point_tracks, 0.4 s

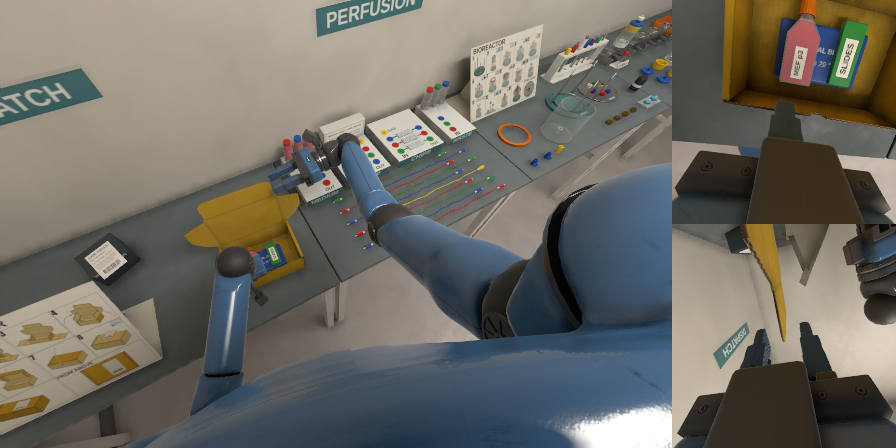R -167 -115 784, -89 45 -7, 43 77 -47, 37. L -245 155 834, -10 31 94, 90 -37 22, 0. Base. Camera 1668, 0 -51 -86
0: (313.4, 162.1, 0.793)
1: (271.1, 174.0, 0.798)
2: (278.0, 188.5, 0.771)
10: (243.3, 269.3, 0.720)
11: (254.8, 274.3, 0.836)
12: (248.2, 277.1, 0.832)
base: (0.000, 0.000, 0.000)

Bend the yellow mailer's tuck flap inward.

0: (307.6, 164.2, 0.792)
1: (267.5, 181.0, 0.789)
2: (269.9, 186.1, 0.779)
10: (244.3, 270.2, 0.729)
11: (255.5, 275.0, 0.845)
12: (248.9, 277.9, 0.840)
